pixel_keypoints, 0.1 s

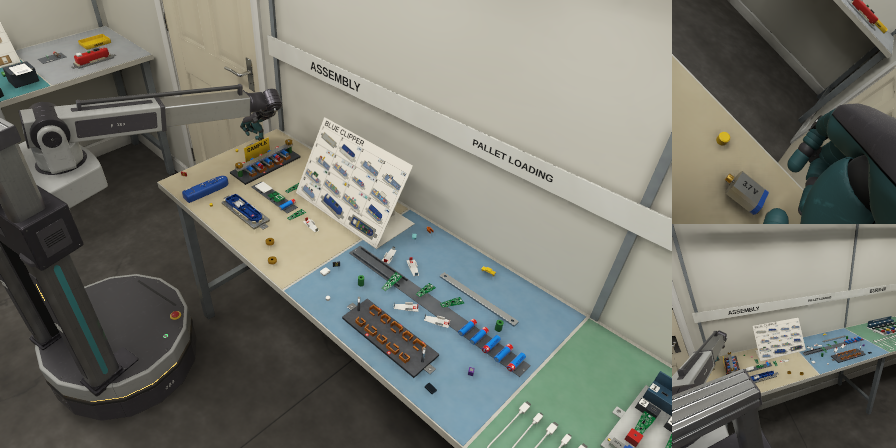R -343 -355 2277, 1 77 64, -80 -39 46, 16, tips 17 23 104, 17 72 105, 6 36 87, -8 31 78, -18 32 70. Base. Camera 2065, -1 -76 -65

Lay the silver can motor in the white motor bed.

R411339502418381501411375504t500499501i500500500m500500500r500499499l500500501 B500500500
